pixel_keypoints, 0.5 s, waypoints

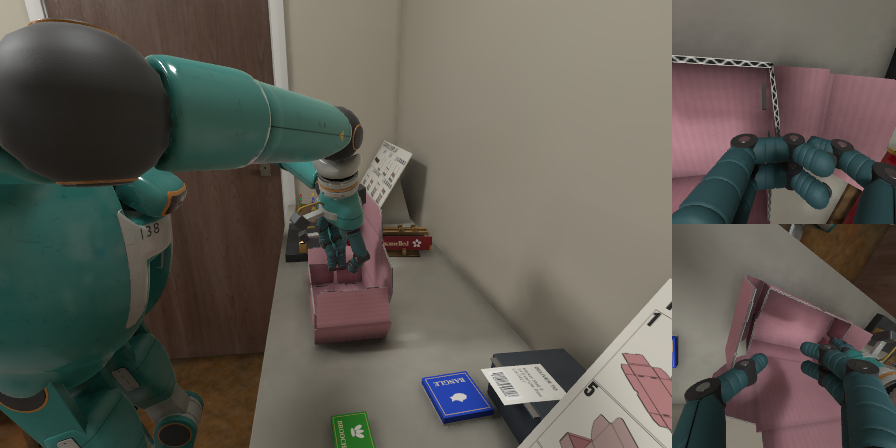R 14 58 615, 7 76 64, -56 -51 66, 36, tips 0 -27 145, 12 26 147, -12 26 146. L 0 121 859, 3 87 50, -13 -49 86, 0, tips 0 31 129, 12 23 93, -12 22 91. Base. Camera 425, -2 -94 -33

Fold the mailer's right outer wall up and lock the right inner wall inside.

R518469408527573420516533437t500500500i500500500m500500500 L496515503498572504498580504t500500500i500499503m500499503 B500500500
